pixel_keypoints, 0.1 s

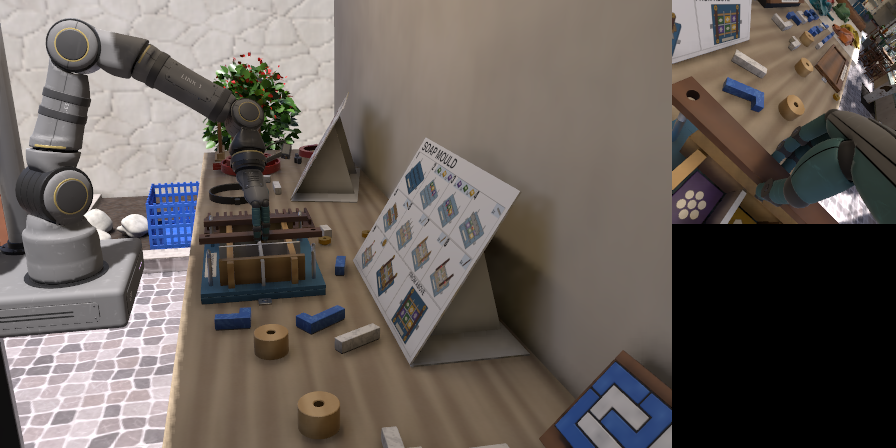R -137 16 1114, 1 92 38, 19 37 -91, 19, tips 13 21 106, 18 52 105, 4 52 105. Base. Camera 490, 0 -95 -32

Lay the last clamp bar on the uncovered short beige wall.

R421423501424512495425520508t500519495i499491497m500490495 B500500500
